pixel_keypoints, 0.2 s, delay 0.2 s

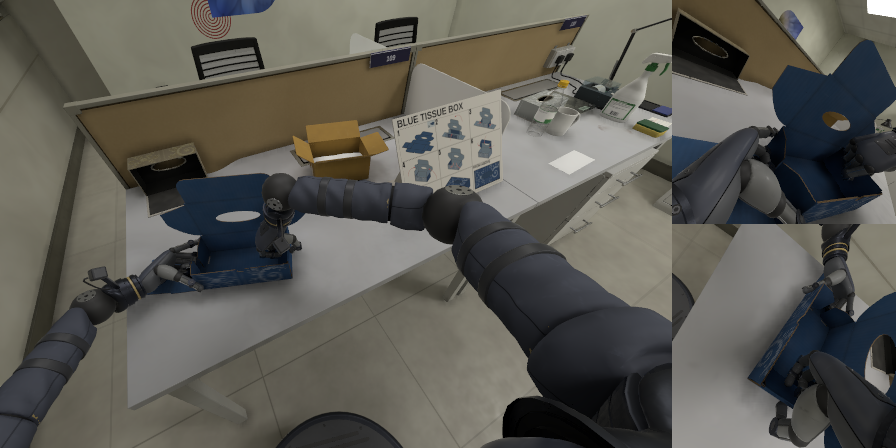R -125 76 692, 38 47 80, -91 32 25, 12, tips 17 27 106, 18 65 106, 6 43 69, -10 41 61, -21 40 56. L -333 101 679, 94 8 32, 16 74 -65, 88, tips 15 21 119, 23 -122 116, 6 -43 74, -9 -40 66, -20 -39 58. Base. Head -12 48. Camera 608, 0 -67 -74

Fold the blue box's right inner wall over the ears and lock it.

R421513504454540501449543499t501512496i501492499m500501499r499501499l500501499 L316559512367587511373537505t500499500i499505503m500500499r500500500l498499501 E499500
